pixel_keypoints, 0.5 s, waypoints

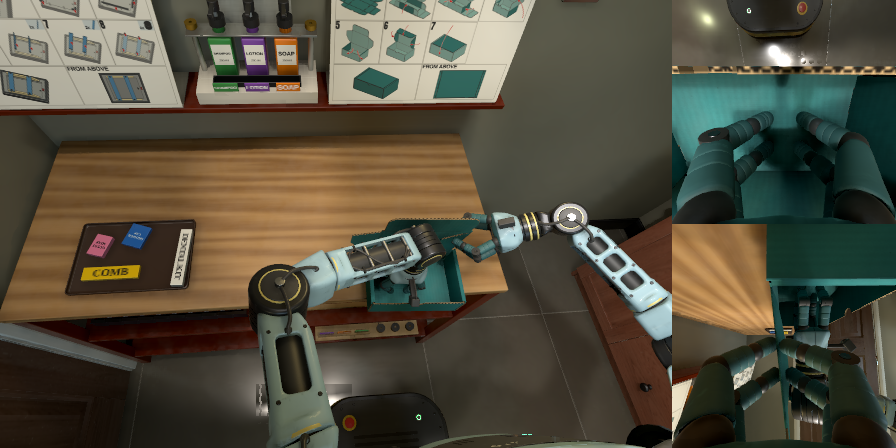R 272 40 808, -91 22 35, 4 88 -47, 1, tips 19 -14 126, 19 4 122, -19 8 125, -19 -10 125. L 155 147 888, -7 47 88, -100 -1 -7, 22, tips 19 20 130, 19 -19 129, -19 -19 129, -19 18 130. Base. Camera 1637, 6 -47 -88

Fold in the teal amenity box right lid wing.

R667504502609511506612533497t500495504i500509507m500506504r500495505 L571562509550587508569587508t500502501i500497501m500498502r500503501 B500500500
